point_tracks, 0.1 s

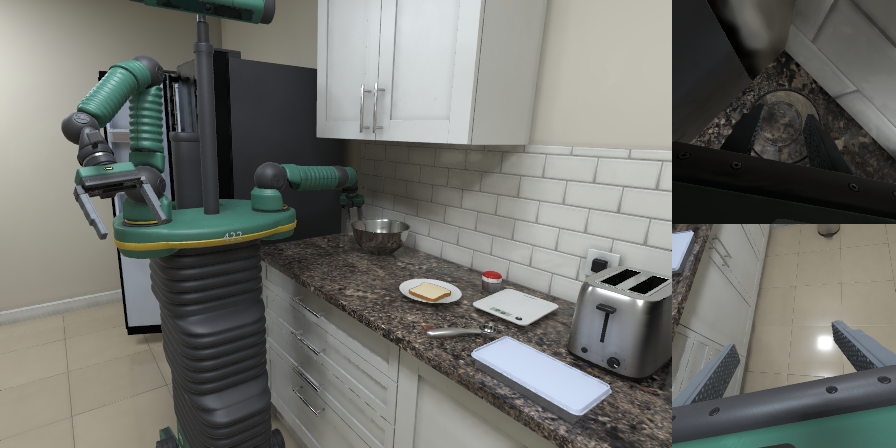R -423 1 815, 55 81 -20, -63 24 -74, 110. L 94 -20 1991, 12 82 56, 93 11 -36, 48. Base. Camera 1429, 2 -97 -23
0: (107.3, 178.1, 0.840)
1: (161.7, 216.6, 0.864)
2: (98.5, 231.4, 0.767)
10: (351.2, 199.0, 1.924)
11: (359.8, 219.9, 1.979)
12: (347.2, 218.5, 2.004)
base: (0.000, 0.000, 0.000)

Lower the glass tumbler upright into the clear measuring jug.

0: (107.5, 177.9, 0.840)
1: (161.9, 216.4, 0.864)
2: (98.7, 231.2, 0.768)
10: (351.1, 198.2, 1.924)
11: (360.5, 219.3, 1.976)
12: (346.4, 217.7, 2.004)
